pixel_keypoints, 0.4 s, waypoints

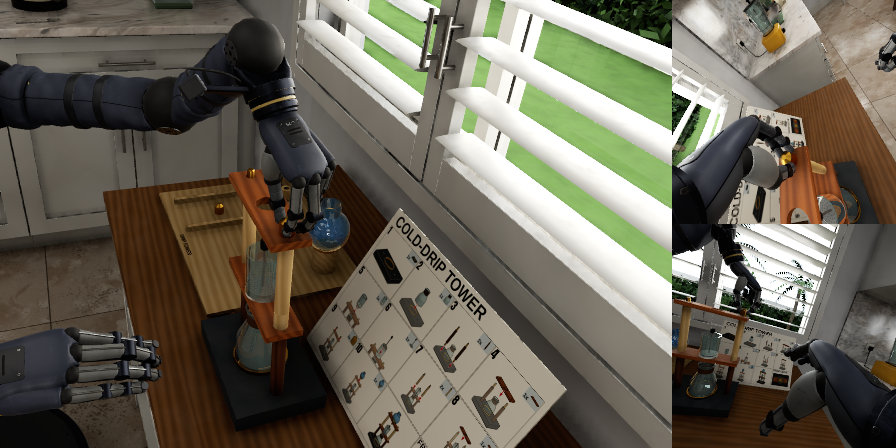R -251 160 666, 40 38 83, 88 -43 -22, 96, tips 15 -12 123, 21 106 124, 4 106 125, -13 107 122, -28 104 102. L -64 -4 804, -11 82 56, -66 -48 58, 12, tips 14 -33 124, 25 -59 126, 5 -60 125, -10 -43 56, -21 -40 55. Base. Camera 1562, 10 -83 -55

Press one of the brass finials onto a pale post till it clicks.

R178682500 L456377506445494500455504508t504473489i497516494m500512494r500500500l502502502 B500500500
